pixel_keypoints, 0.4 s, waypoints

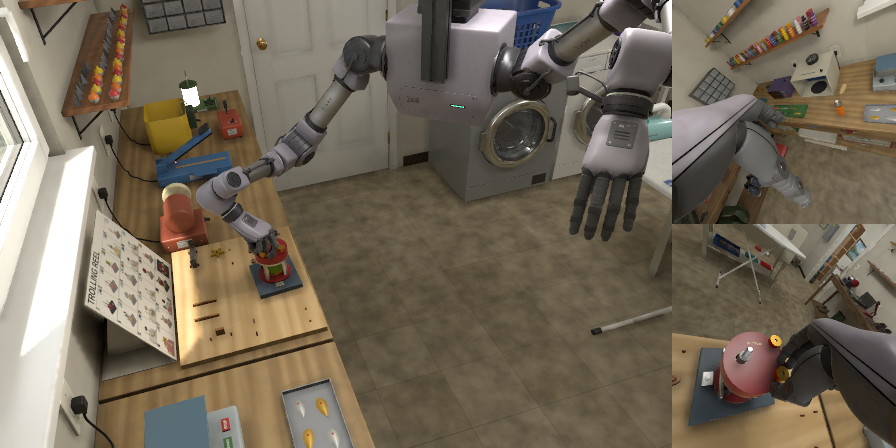R -210 78 1572, 7 81 58, 97 9 -25, 29, tips 15 25 124, 22 69 125, 5 69 126, -11 40 66, -27 38 59. L 381 -25 825, 7 81 59, 48 -54 69, 96, tips 15 12 123, 26 -105 124, 5 -106 125, -16 -106 122, -40 -102 103. Base. Camera 1127, -7 -81 -59

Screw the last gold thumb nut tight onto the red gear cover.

R420488500419538500433540501t500503500i500496500m500496500r500500499l500500500 L767367501756445501744505501 B500500500
